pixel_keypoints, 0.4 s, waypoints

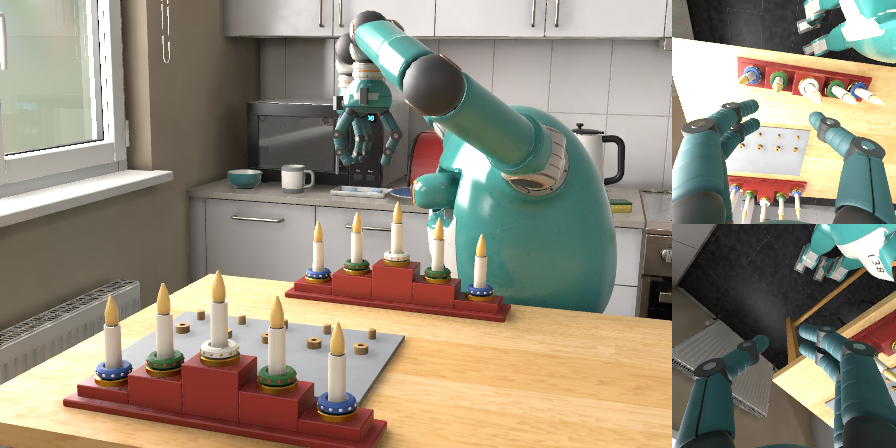R 35 -156 1857, 0 98 21, 55 17 -82, 34, tips 0 -26 146, 12 24 146, -12 25 147. L 58 -125 1554, -2 98 20, 97 7 -24, 55, tips 0 37 146, 12 -36 147, -12 -35 146. Base. Camera 467, 1 -98 -20

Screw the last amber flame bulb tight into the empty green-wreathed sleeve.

done
